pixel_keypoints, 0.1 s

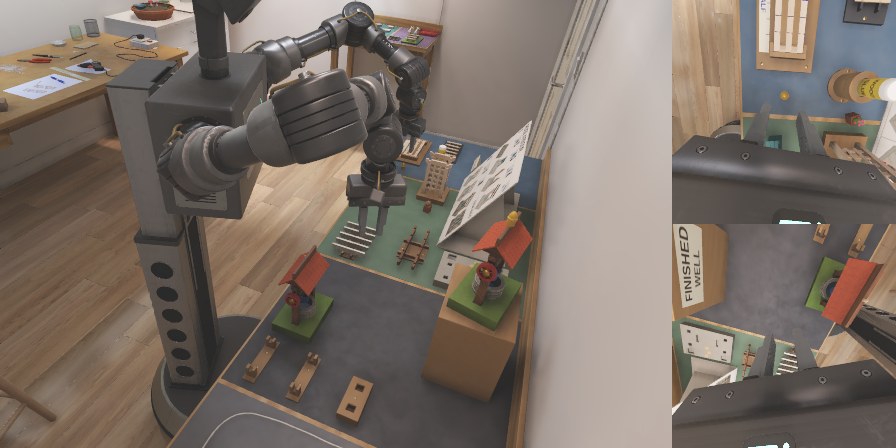R 73 10 949, -6 80 60, -99 3 -14, 26. L 243 -271 1592, 3 66 75, 84 39 -37, 36. Base. Camera 823, 6 -80 -60

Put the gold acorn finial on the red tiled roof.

R540432500 L569355515575396518561389517 B500500500
